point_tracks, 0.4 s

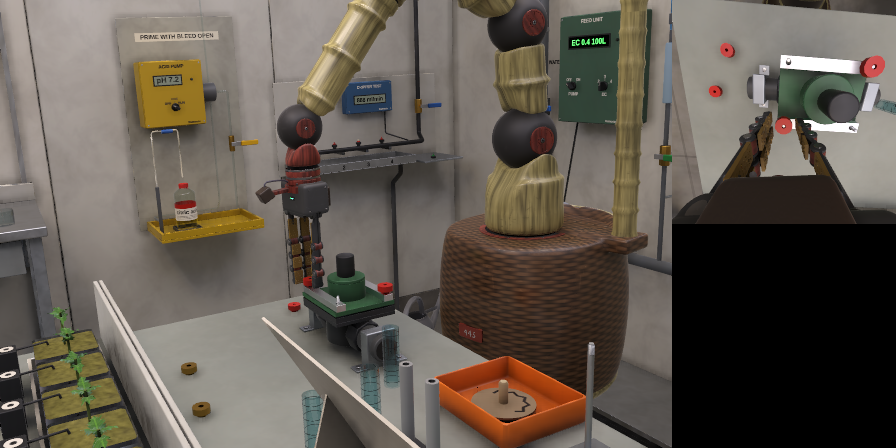R -49 95 1289, 6 97 23, 55 16 -82, 37. Camera 513, -5 -97 -23
0: (304.8, 211.3, 1.262)
1: (301.5, 269.9, 1.312)
2: (317.1, 276.5, 1.265)

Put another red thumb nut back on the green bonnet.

0: (304.2, 203.9, 1.258)
1: (300.9, 263.0, 1.309)
2: (316.8, 269.2, 1.262)
